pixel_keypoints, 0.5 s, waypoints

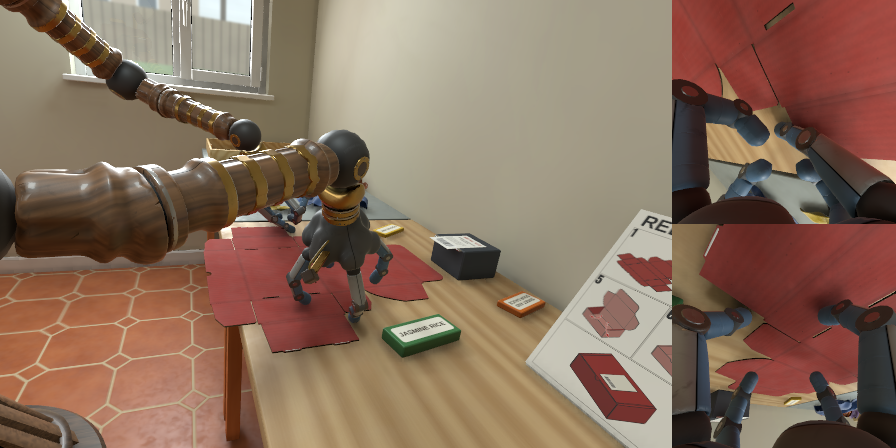R 10 119 726, 1 75 66, -34 -62 71, 116, tips 0 -67 179, 69 0 179, 0 69 179, -70 0 179. L -129 14 1082, 38 86 34, -70 50 -50, 10, tips 0 -4 176, 34 0 132, 0 -34 132, -34 0 132. Base. Camera 380, 10 -94 -31

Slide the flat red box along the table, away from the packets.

R472528471487643470464554480t500490500i501500500m500501500r499500500 L416450480429512478441501485t500513507i500500500m500500501r500500500 B500500500
